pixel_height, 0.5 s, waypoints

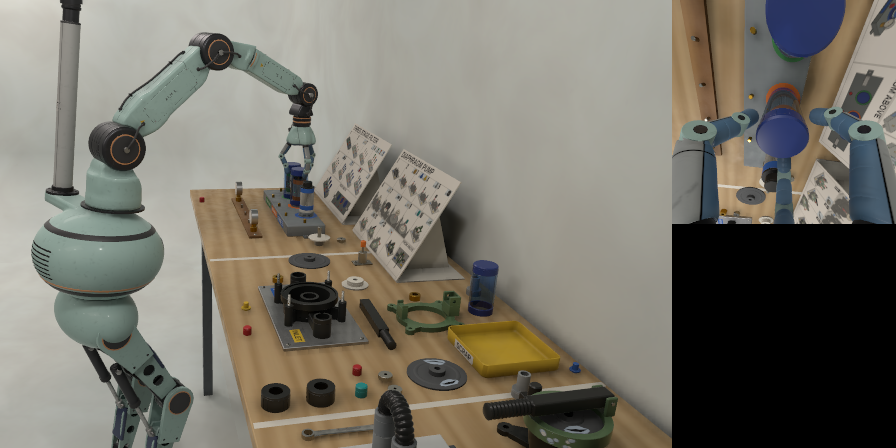R -94 486 2108, 0 100 0, 100 0 -9, 66, tips 0 -41 146, 36 20 146, -35 21 147. Base. Camera 641, 2 30 95, 100 -5 0

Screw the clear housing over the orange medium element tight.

R299170155500364501501t500499500i500500500m500500500
